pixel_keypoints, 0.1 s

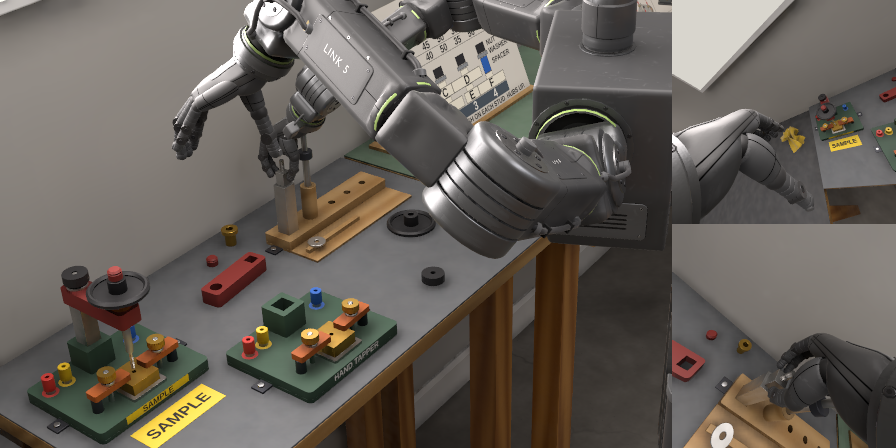R -91 -87 1915, 7 86 50, -78 -27 57, 26, tips 13 22 104, 19 61 105, 5 61 104, -8 34 55, -18 33 49. L -115 -86 1242, 7 86 50, 96 7 -26, 81, tips 13 10 103, 18 -89 104, 3 -90 105, -11 -90 102, -24 -88 86. Base. Camera 1010, -7 -86 -50

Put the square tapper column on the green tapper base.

R442346506456445507438436505t500500500i501499500m500499501l501500500 L383231500 B500500500
